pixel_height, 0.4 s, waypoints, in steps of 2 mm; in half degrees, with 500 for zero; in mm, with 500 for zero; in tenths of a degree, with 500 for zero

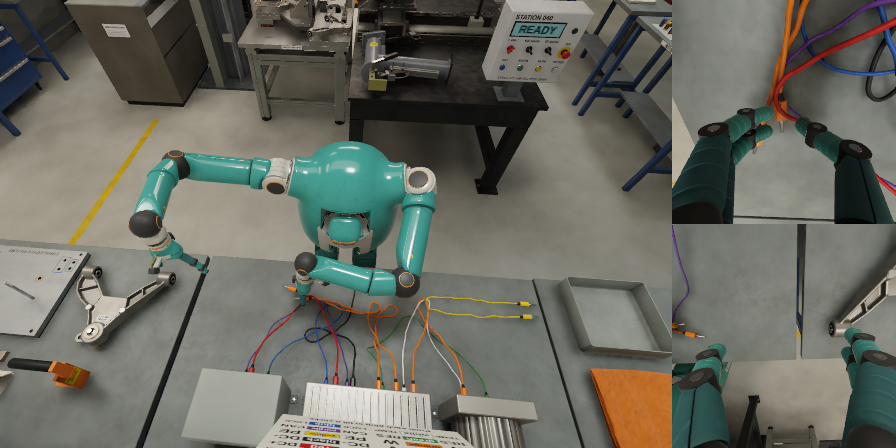R -487 896 495, -1 100 1, -100 -1 7, 126, tips 0 -75 146, 12 74 147, -12 74 147. L -118 1099 498, -11 99 2, -9 1 -100, 24, tips 0 21 145, 12 -20 147, -12 -20 146. Base. Camera 1972, 0 80 60, 100 0 0

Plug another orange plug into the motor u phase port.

R180267538500501500500t500500500i500500500m500500500 L294296427500491500499t500500500i500499500m500500500 B501500500
